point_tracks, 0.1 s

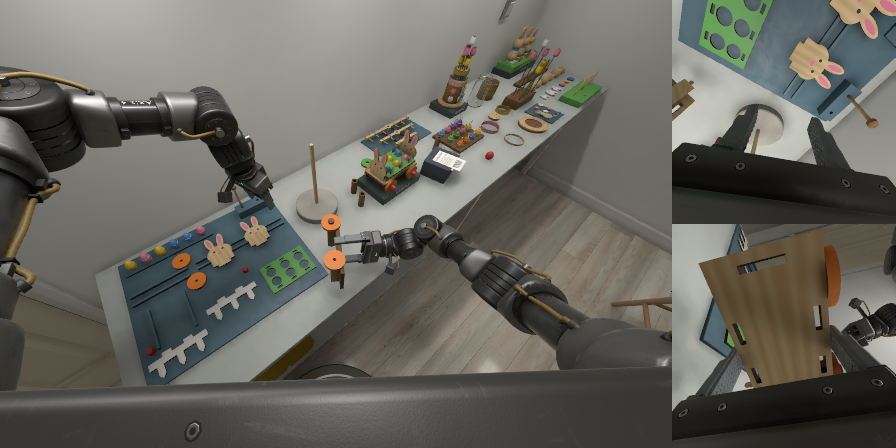R 7 78 725, -99 9 -7, 0 -58 -81, 99. L -215 -70 721, 6 46 89, -83 -47 30, 63. Base. Camera 749, 0 -59 -81
0: (378.0, 245.8, 0.733)
1: (337.1, 259.3, 0.774)
2: (337.5, 238.9, 0.676)
10: (244.4, 172.0, 0.614)
11: (249.9, 192.2, 0.733)
12: (271.1, 205.0, 0.708)
base: (0.000, 0.000, 0.000)

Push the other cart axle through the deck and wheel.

0: (378.0, 245.8, 0.733)
1: (337.1, 258.5, 0.769)
2: (337.6, 239.8, 0.680)
10: (228.3, 163.0, 0.640)
11: (234.0, 184.4, 0.757)
12: (257.8, 192.3, 0.741)
